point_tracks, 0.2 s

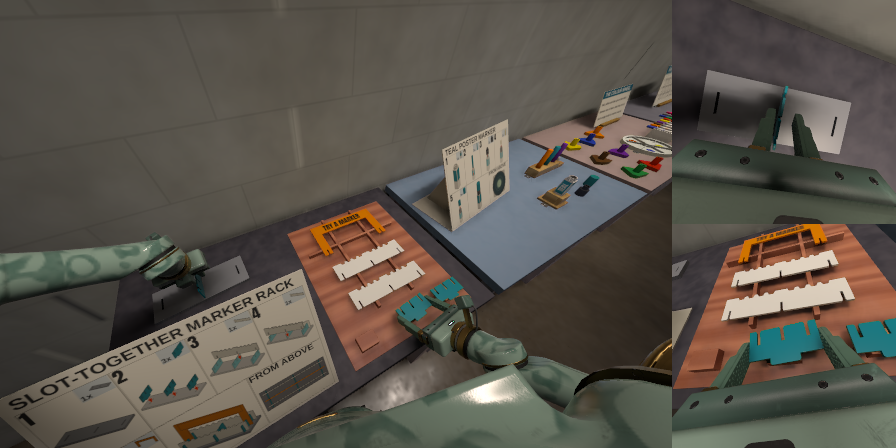R 212 228 592, -46 -11 88, 84 -39 39, 91. L -401 147 637, -21 38 90, 84 -40 36, 24. Base. Camera 629, 0 -69 -73
0: (457.9, 334.1, 0.486)
1: (399.9, 321.0, 0.570)
2: (429.2, 298.3, 0.613)
10: (175.6, 265.7, 0.529)
11: (202.2, 271.0, 0.645)
12: (185.4, 278.5, 0.629)
base: (0.000, 0.000, 0.000)

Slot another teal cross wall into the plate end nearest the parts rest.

0: (459.6, 323.1, 0.466)
1: (398.8, 310.9, 0.544)
2: (425.1, 289.3, 0.590)
10: (176.1, 256.6, 0.506)
11: (207.5, 264.8, 0.622)
12: (190.6, 272.4, 0.608)
